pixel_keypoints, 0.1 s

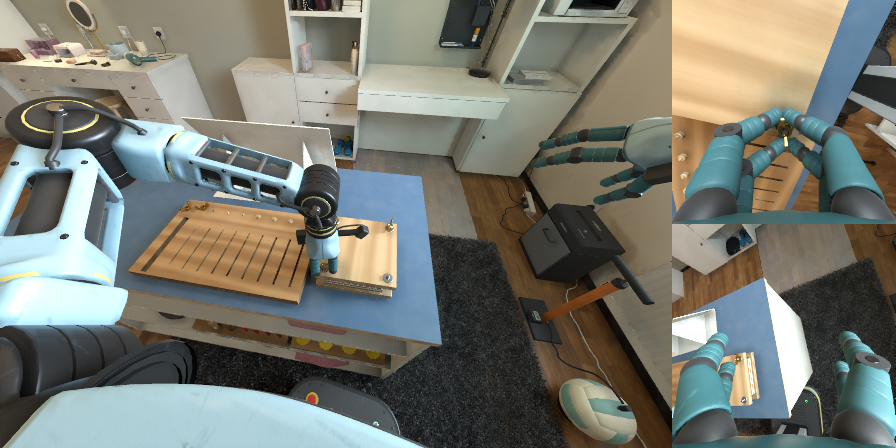R 416 -90 387, -11 9 99, 87 48 5, 112, tips 19 -66 131, 19 66 131, -19 66 131, -19 -66 131. L -27 93 522, 0 65 76, 7 76 -64, 0, tips 18 5 130, 19 -8 130, -19 -3 130, -19 10 130. Base. Head 17 50. Camera 1330, 0 -65 -76

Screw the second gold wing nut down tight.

R852373499707393499768449499t500501501i500500500m500500500r500500500 L485509496487563497487552497t500471479i500543460m500534473r500461469 B500500500
